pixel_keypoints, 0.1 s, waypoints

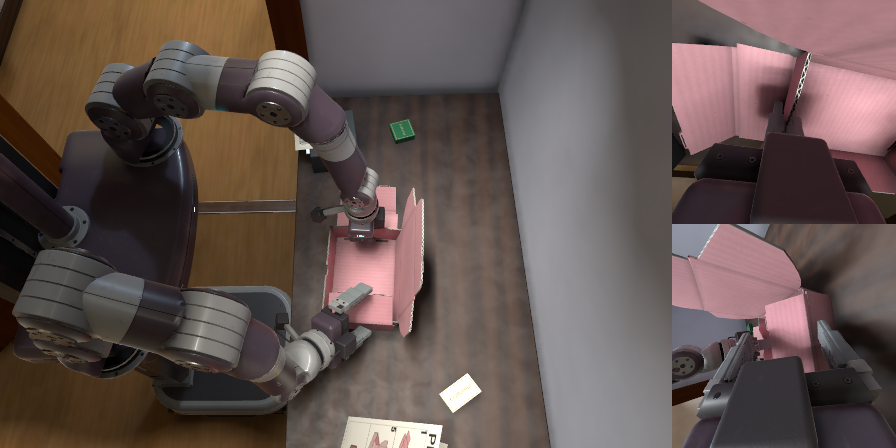R 51 168 1044, 63 -37 69, 1 89 47, 92. L 63 26 1206, 10 43 90, -7 90 -42, 6. Base. Camera 1119, -6 -43 -90

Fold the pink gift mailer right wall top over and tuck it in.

R488683506529606512528662501 L523483508527524509528513506 B501499500
